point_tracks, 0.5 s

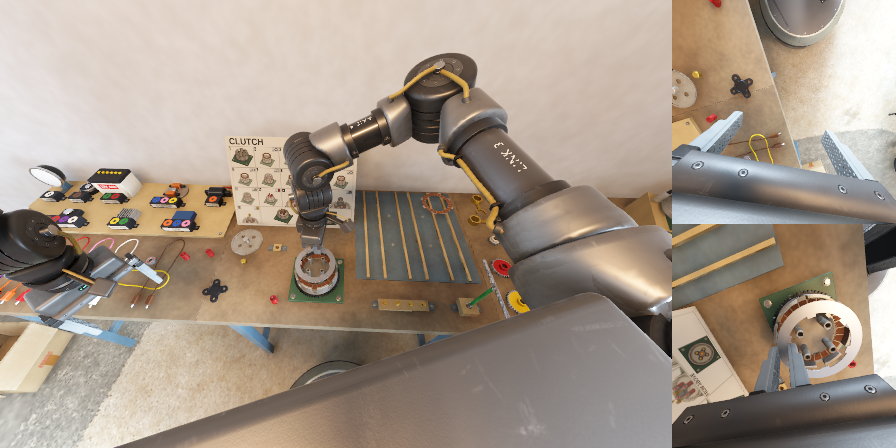R -50 64 628, 1 63 78, -15 77 -62, 13. L -420 155 448, 0 63 78, -53 66 -53, 110. Base. Head -15 51. Camera 640, 0 -62 -78
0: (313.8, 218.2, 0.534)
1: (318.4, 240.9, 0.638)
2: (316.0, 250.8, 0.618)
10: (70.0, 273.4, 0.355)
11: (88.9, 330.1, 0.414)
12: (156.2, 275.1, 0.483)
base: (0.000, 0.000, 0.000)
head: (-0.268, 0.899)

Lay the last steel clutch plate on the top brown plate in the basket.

0: (314.7, 224.3, 0.554)
1: (318.6, 246.3, 0.656)
2: (316.8, 254.1, 0.639)
10: (70.5, 273.2, 0.355)
11: (89.3, 329.9, 0.414)
12: (156.6, 274.8, 0.483)
